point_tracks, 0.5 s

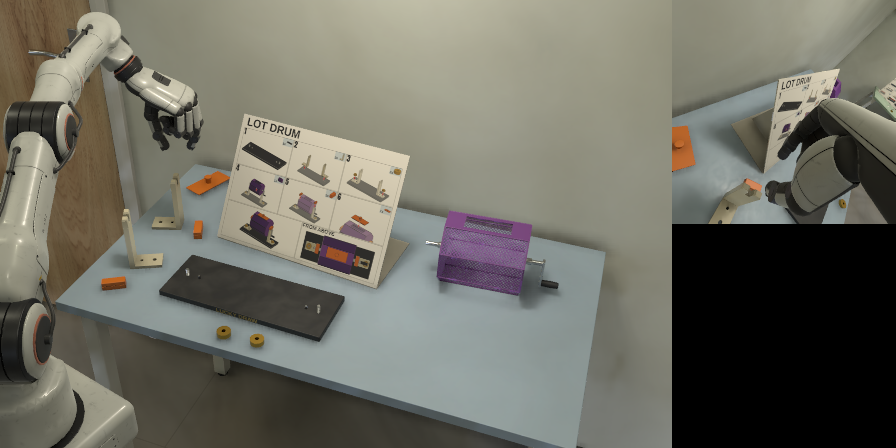R -362 -187 1786, -1 82 57, 100 1 -1, 21, tips 21 36 177, 24 96 178, 7 62 106, -14 57 94, -30 55 85. Base. Camera 1116, 1 -82 -58
0: (170.8, 93.2, 1.717)
1: (167.7, 141.2, 1.786)
2: (185.7, 141.4, 1.786)
3: (0.021, 0.036, 0.177)
4: (0.024, 0.096, 0.178)
5: (0.007, 0.062, 0.106)
6: (-0.014, 0.057, 0.094)
7: (-0.030, 0.055, 0.085)
base: (0.000, 0.000, 0.000)

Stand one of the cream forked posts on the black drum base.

0: (171.1, 93.2, 1.717)
1: (167.9, 141.1, 1.786)
2: (186.0, 141.4, 1.785)
4: (0.025, 0.097, 0.178)
5: (0.006, 0.062, 0.106)
6: (-0.014, 0.058, 0.094)
7: (-0.029, 0.055, 0.085)
base: (-0.002, 0.007, 0.000)
